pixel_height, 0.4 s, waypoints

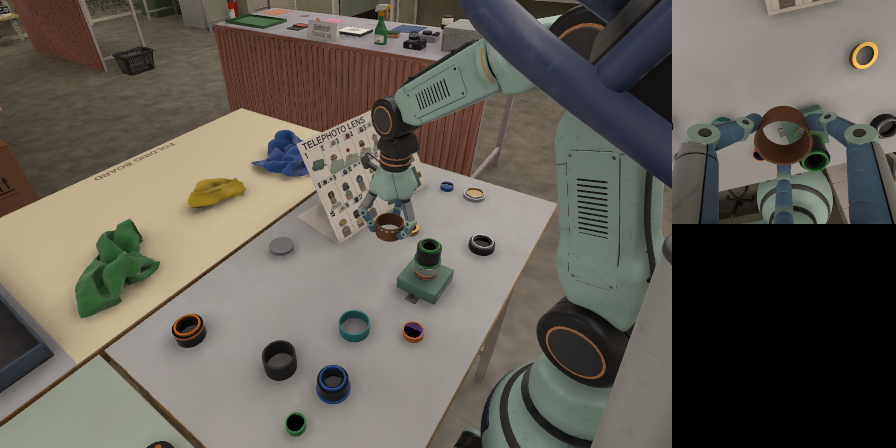R 97 549 689, -1 100 1, 100 1 8, 54, tips 0 -36 146, 30 17 145, -30 17 146. Base. Camera 701, -2 62 79, 100 4 0

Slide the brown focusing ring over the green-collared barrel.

R426230155499484498485t500513496i481489493m518490494 B500500500
